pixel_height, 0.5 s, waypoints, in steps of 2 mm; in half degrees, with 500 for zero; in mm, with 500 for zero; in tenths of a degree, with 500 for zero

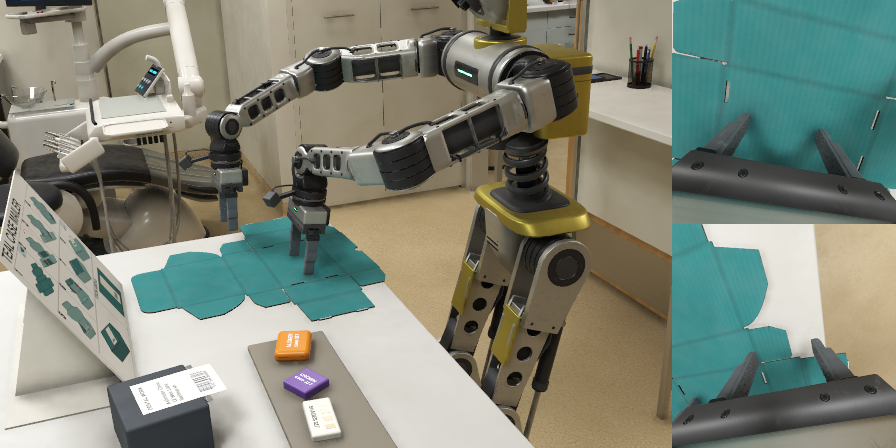R -266 597 1581, -3 99 -12, -34 10 94, 74. L -104 636 1441, -18 98 -6, -33 0 94, 90. Base. Camera 1502, -2 36 93, 100 5 0

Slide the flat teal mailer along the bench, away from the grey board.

R227220452500500500500 L297258437500497499499 B500500500
